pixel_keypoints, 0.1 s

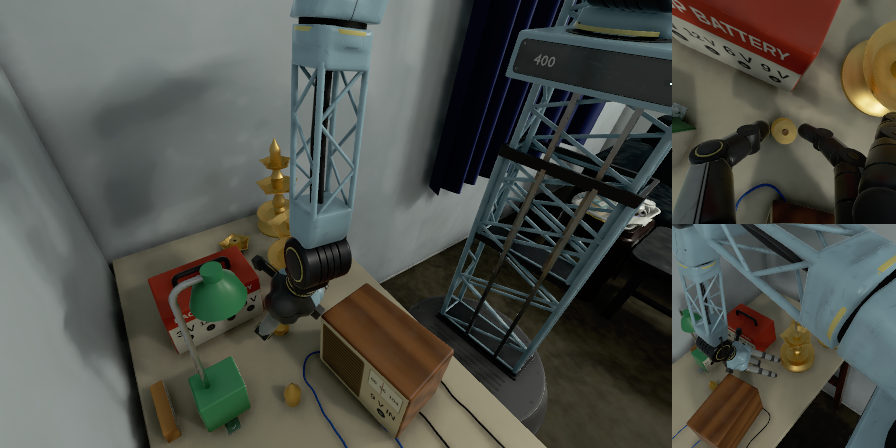R -124 203 722, -34 55 76, 55 -55 63, 38, tips 0 -32 176, 30 124 158, 0 30 178, -30 124 157. Camera 1415, 4 -79 -61

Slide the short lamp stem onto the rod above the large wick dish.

R456608506437650509451626501t500505500i500501499m500495500r500500501
